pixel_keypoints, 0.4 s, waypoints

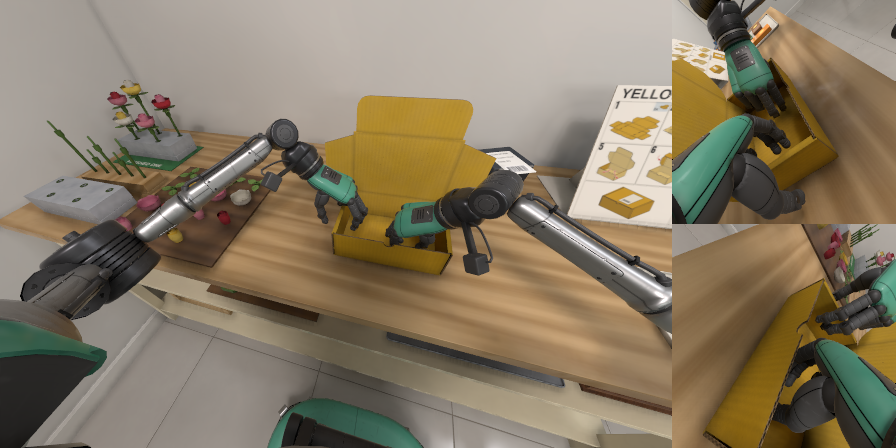R 168 47 515, 21 46 86, -95 -12 30, 25, tips 15 26 125, 24 66 125, 6 67 126, -10 40 66, -21 39 59. L 9 -7 525, 6 67 74, -97 -14 21, 54, tips 15 -11 124, 24 -80 125, 6 -81 125, -10 -41 64, -22 -40 56. Base. Camera 1273, -4 -69 -72

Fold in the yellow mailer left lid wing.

R574500525584538514560533521t500500500i504521503m500500500r500500500l500500500 L484391407476466427517465413t499508500i500490500m500490500r500501502l501501503 B500500500
